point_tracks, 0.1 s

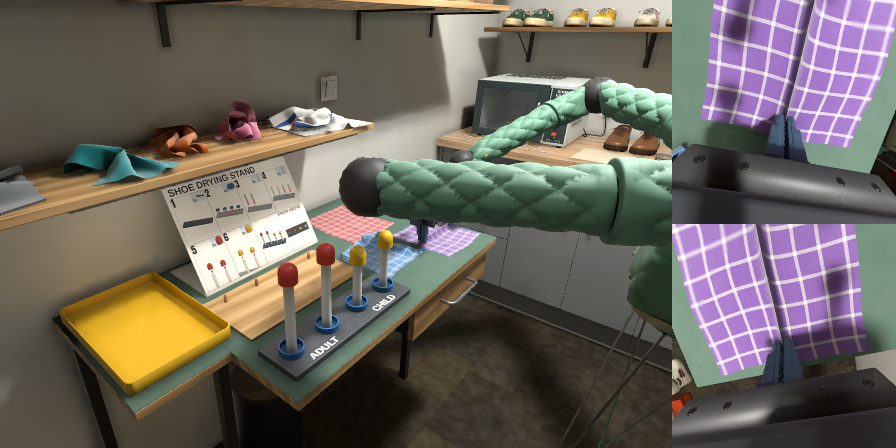R 397 -6 1507, -15 96 25, -74 -27 61, 3. L 282 46 1393, 15 82 55, 74 28 -61, 3. Base. Camera 645, 0 -91 -42
0: (455.6, 187.8, 1.477)
1: (451.0, 222.1, 1.500)
2: (445.2, 220.3, 1.514)
10: (420.4, 206.2, 1.326)
11: (424.9, 238.3, 1.386)
12: (418.8, 236.2, 1.400)
base: (0.000, 0.000, 0.000)

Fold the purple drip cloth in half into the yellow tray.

0: (456.2, 183.3, 1.469)
1: (452.0, 218.0, 1.491)
2: (445.4, 216.1, 1.507)
10: (421.2, 201.2, 1.319)
11: (425.9, 233.9, 1.378)
12: (419.2, 231.6, 1.393)
